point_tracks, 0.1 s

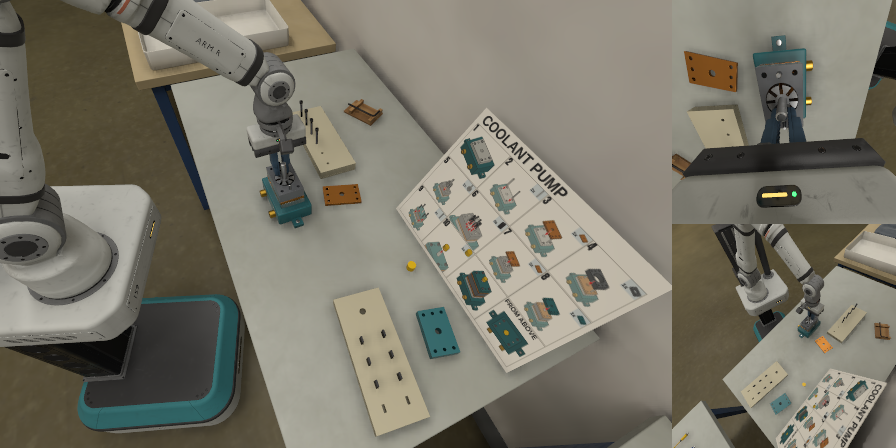R -126 -128 795, -5 55 83, -91 32 -27, 11. Base. Camera 693, 5 -56 -83
0: (275.0, 125.5, 0.696)
1: (286.2, 165.0, 0.800)
2: (273.5, 168.8, 0.791)
base: (0.000, 0.000, 0.000)

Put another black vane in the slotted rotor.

0: (274.9, 125.6, 0.696)
1: (287.7, 164.6, 0.801)
2: (272.0, 169.3, 0.791)
